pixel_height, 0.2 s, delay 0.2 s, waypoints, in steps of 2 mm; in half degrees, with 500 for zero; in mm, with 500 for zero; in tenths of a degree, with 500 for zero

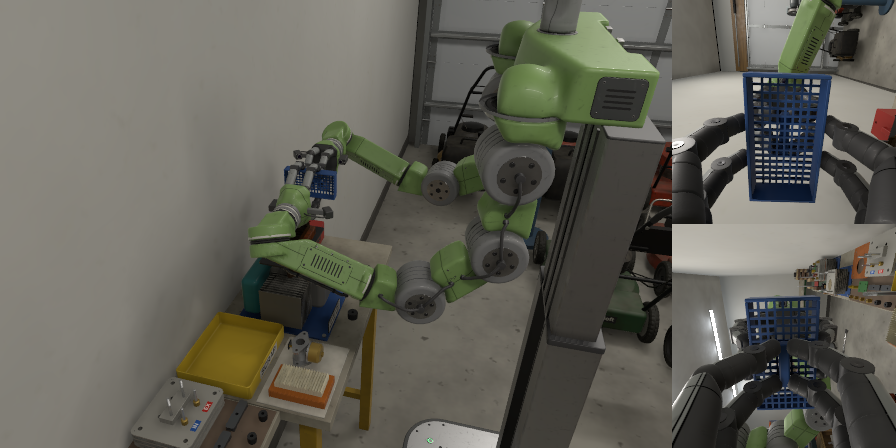R -51 533 1101, -25 1 -97, 0 100 1, 3, tips 18 -9 146, 18 10 146, -18 10 146, -18 -9 146. L -58 533 1072, 26 0 97, 0 100 0, 60, tips 18 39 146, 18 -38 146, -18 -38 147, -18 38 146. Base. Camera 1771, 0 51 86, 100 0 0

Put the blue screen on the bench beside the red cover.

R313177619500499500497t500525485i500463475m500463475r500535477 L308183619500500500507t500504500i500495500m500495500r500504500 B500500500
